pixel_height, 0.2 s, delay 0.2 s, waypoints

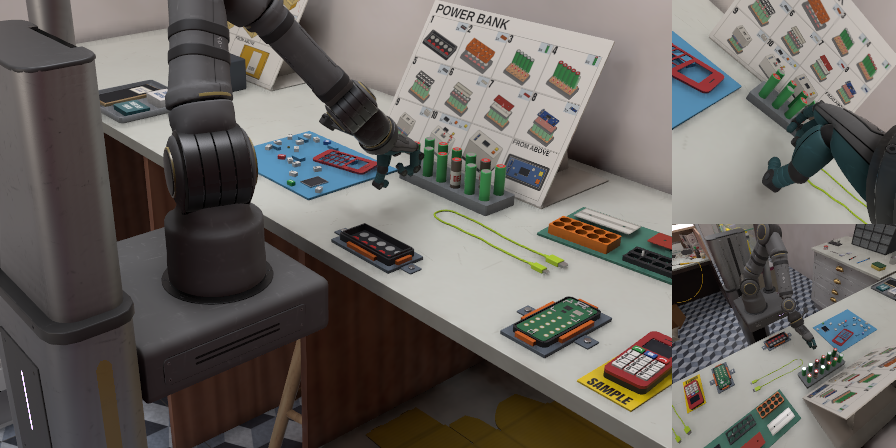R 105 599 1399, 2 98 18, 80 -13 58, 27, tips 13 12 91, 13 67 91, 5 36 62. Base. Camera 640, 0 44 90, 100 0 0

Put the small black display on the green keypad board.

R356172041488499503499t500500500i500501501m500500500 B500500500
